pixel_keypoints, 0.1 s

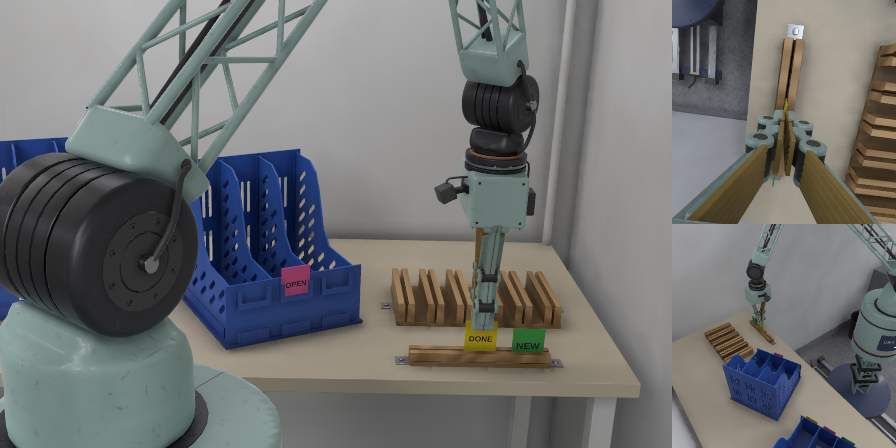R 228 142 1475, -3 94 33, -1 -33 94, 0. Base. Camera 693, 3 -94 -33

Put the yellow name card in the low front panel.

R651489492646602493644596491 B500500500
